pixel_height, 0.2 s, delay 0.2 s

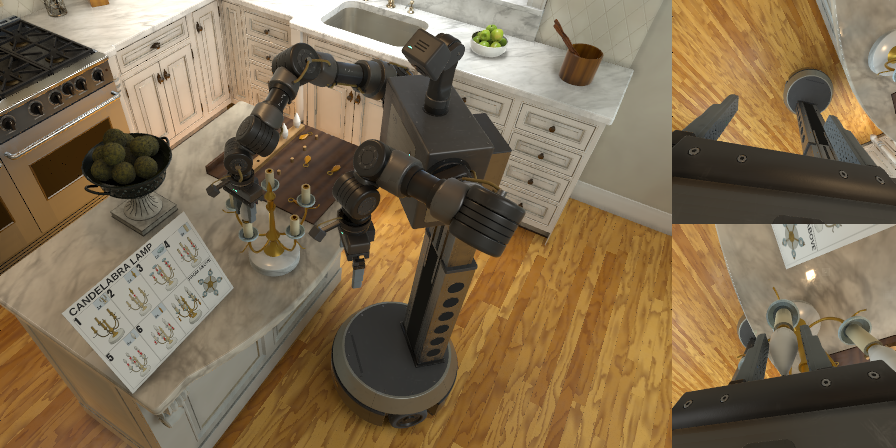R -215 1035 1012, 0 100 0, -77 -1 64, 41. L 65 900 736, 0 100 0, -21 0 98, 110. Base. Camera 1341, 3 73 69, 100 -4 0

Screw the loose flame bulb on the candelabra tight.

R245213306500401500500 L349261441 B500500500
